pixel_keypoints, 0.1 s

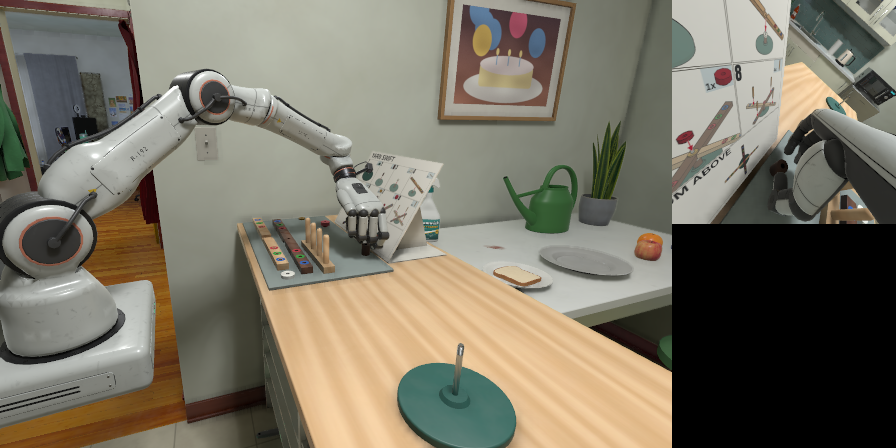R 84 64 978, -1 96 28, 53 24 -81, 20, tips 24 37 155, 24 96 157, 9 62 106, -14 57 94, -30 56 85. Base. Camera 367, 1 -96 -28

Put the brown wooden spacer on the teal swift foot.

R530476504524535504533542504t500500500i500500500m500500500r500500500l500500500
